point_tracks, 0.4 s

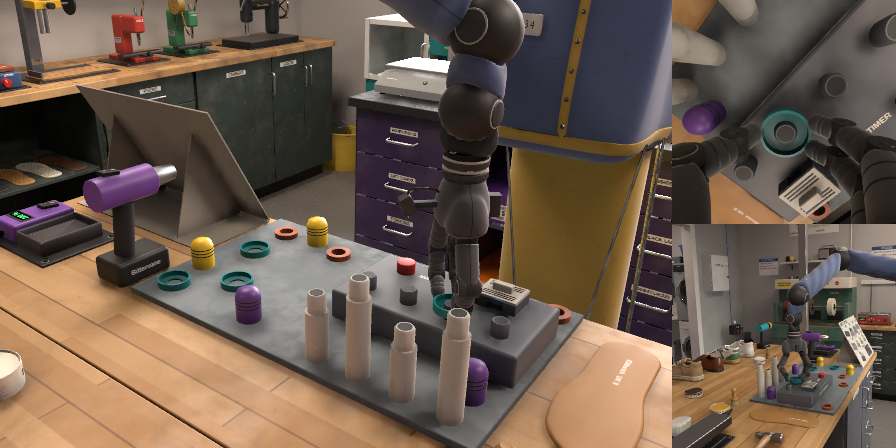R 164 101 912, -1 92 40, -5 -40 92, 47, tips 0 -35 176, 15 35 178, -15 34 178. Base. Camera 1428, 0 -92 -39
0: (460.1, 216.2, 0.864)
1: (458.4, 308.2, 0.881)
2: (448.0, 284.2, 0.943)
3: (0.000, -0.035, 0.176)
4: (0.015, 0.035, 0.178)
5: (-0.015, 0.034, 0.178)
base: (0.000, 0.000, 0.000)

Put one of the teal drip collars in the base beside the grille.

0: (459.3, 223.3, 0.868)
1: (456.5, 311.9, 0.892)
2: (448.5, 293.0, 0.940)
3: (0.000, -0.026, 0.174)
4: (0.015, 0.027, 0.176)
5: (-0.015, 0.028, 0.176)
